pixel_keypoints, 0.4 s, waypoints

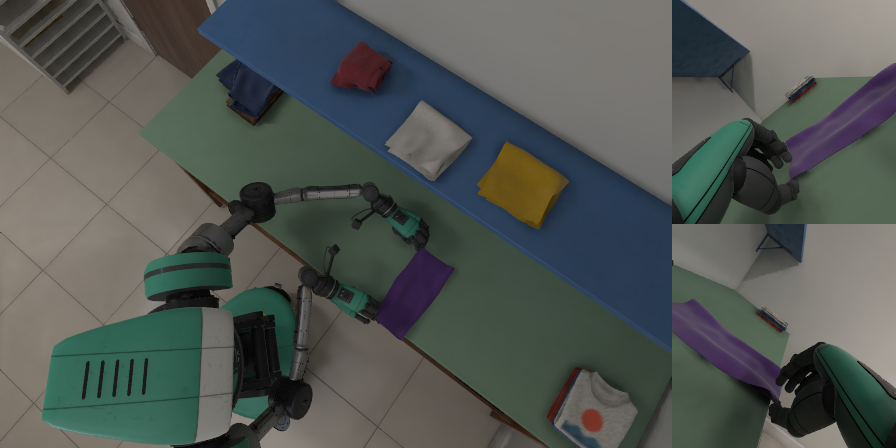R 102 244 1155, 49 46 74, 74 23 -63, 22, tips 15 29 124, 21 66 125, 4 65 125, -12 66 122, -27 68 109. L 241 62 1209, 42 55 72, -65 -37 67, 23, tips 15 -28 124, 21 -66 125, 4 -66 125, -13 -66 122, -27 -68 109. Base. Camera 1219, 0 -27 -96

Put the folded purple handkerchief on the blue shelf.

R512596483525613484537620484t500500500i500500500m500500500r500500500l500500500 L563491483568519487581529481t500501500i500500500m500500500r500500500l500500500 B500500500
